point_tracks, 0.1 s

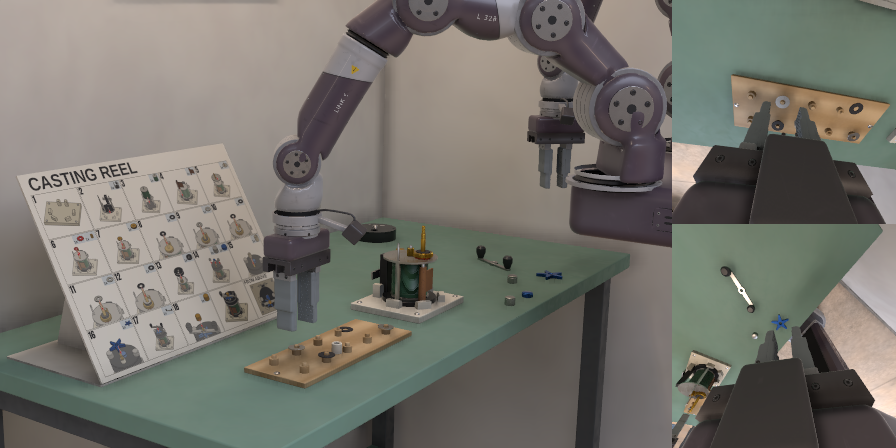R 409 -81 1952, -1 98 20, 98 -3 19, 23. L -55 131 1463, -1 98 21, 57 -17 81, 38. Base. Camera 1348, 1 -98 -21
0: (555.9, 116.3, 1.928)
1: (541.8, 180.4, 1.948)
2: (563.3, 179.9, 1.956)
10: (296.1, 233.1, 1.438)
11: (308.4, 311.2, 1.487)
12: (283.7, 321.2, 1.440)
base: (0.000, 0.000, 0.000)

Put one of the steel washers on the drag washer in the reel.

0: (555.9, 116.4, 1.928)
1: (541.9, 180.4, 1.949)
2: (563.3, 179.9, 1.957)
10: (295.8, 237.3, 1.440)
11: (307.6, 315.5, 1.488)
12: (283.0, 325.3, 1.441)
